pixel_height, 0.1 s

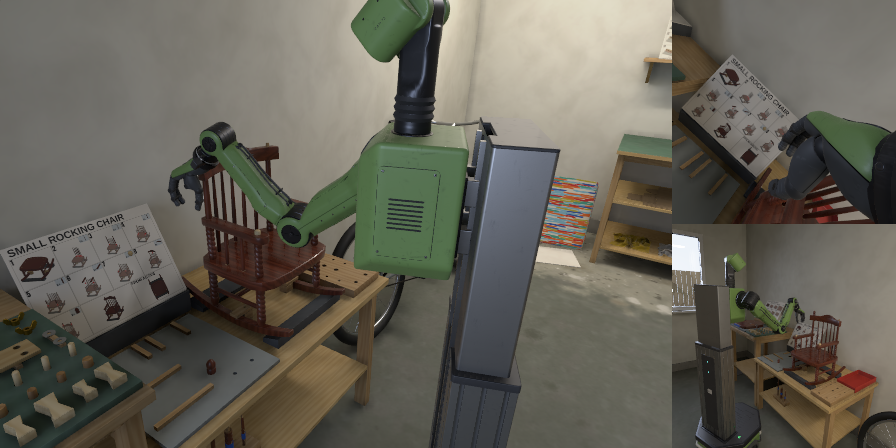R -381 440 1148, -2 99 12, -90 -7 43, 45, tips 15 17 124, 24 77 125, 6 76 125, -10 40 66. Base. Camera 838, 1 39 92, 100 -3 0

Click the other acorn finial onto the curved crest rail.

R188223351498493499501t500500500i500500500m500500500r500500500 B500500500
